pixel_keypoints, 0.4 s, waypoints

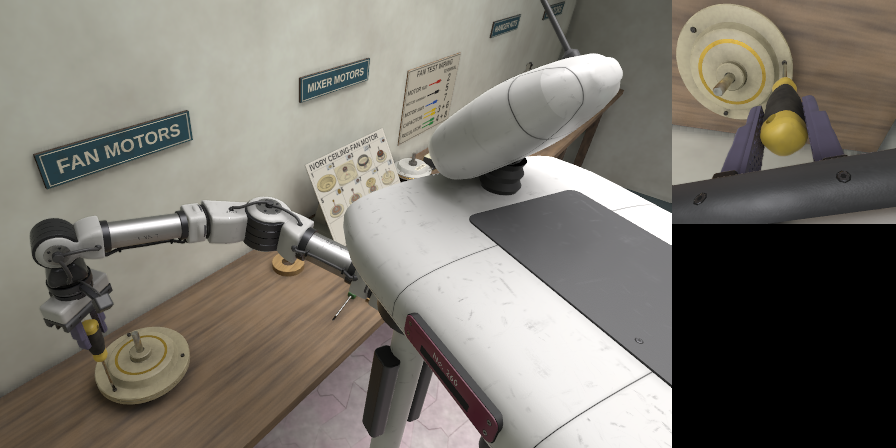R -468 212 862, -4 81 59, -30 55 -78, 33. Base. Camera 919, 5 -82 -57

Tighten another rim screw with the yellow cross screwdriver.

R240599506269656499248677512
